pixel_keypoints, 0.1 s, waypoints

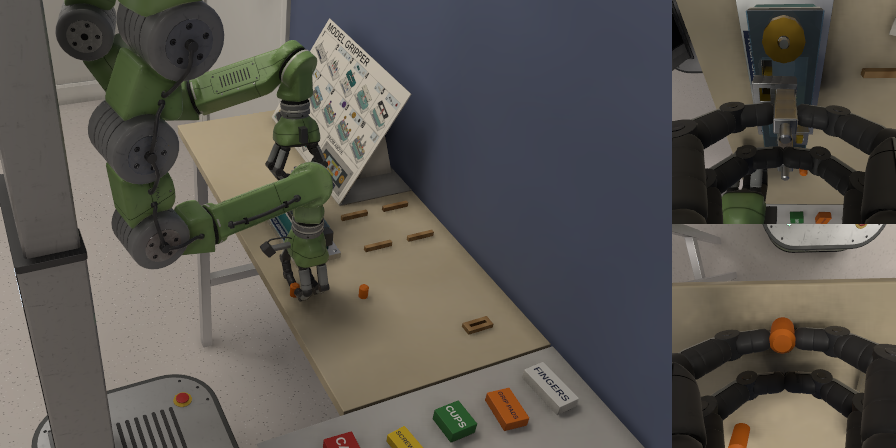R -65 129 1547, -8 79 60, -43 -57 70, 13, tips 18 -15 130, 18 14 130, -18 6 127, -18 -6 127. L -79 -85 1643, 2 91 41, 92 -18 36, 11, tips 18 14 131, 18 -13 131, -18 -6 128, -18 6 128. Base. Camera 1050, 8 -79 -60

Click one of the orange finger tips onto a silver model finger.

R470524500469600503464591497t501509497i500487494m500494498r500506498 L459357499466437499457439501t501494496i503512494m500504498r500496498 B500500500
